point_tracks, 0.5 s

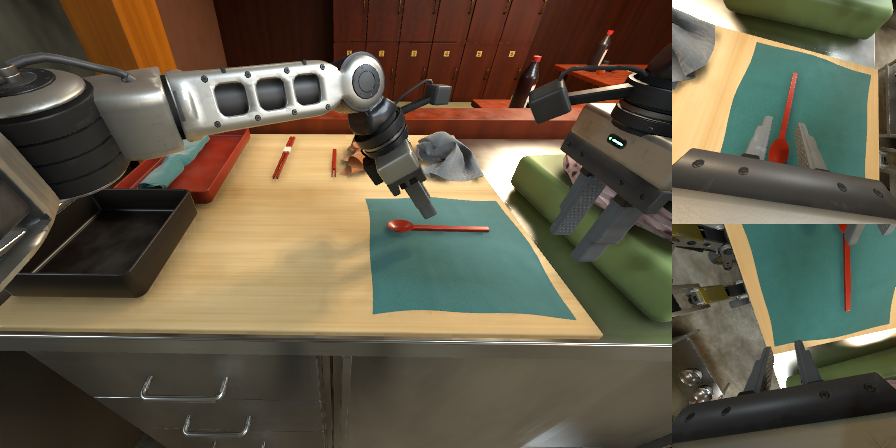R 256 14 302, 0 76 64, 3 -64 76, 30. L 139 -35 447, 58 63 52, -1 64 -77, 33. Base. Head 0 40. Camera 314, 0 -77 -64
0: (657.6, 124.5, 0.225)
1: (590.6, 252.7, 0.283)
2: (561.6, 220.8, 0.321)
10: (386.8, 141.6, 0.385)
11: (427.3, 211.1, 0.427)
12: (419.8, 191.7, 0.467)
base: (0.000, 0.000, 0.000)
head: (-0.001, 0.697)

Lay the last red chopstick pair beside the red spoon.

0: (657.4, 124.2, 0.225)
1: (590.5, 252.5, 0.283)
2: (561.5, 220.6, 0.321)
10: (350.6, 125.4, 0.386)
11: (396.6, 189.9, 0.440)
12: (384.8, 173.2, 0.479)
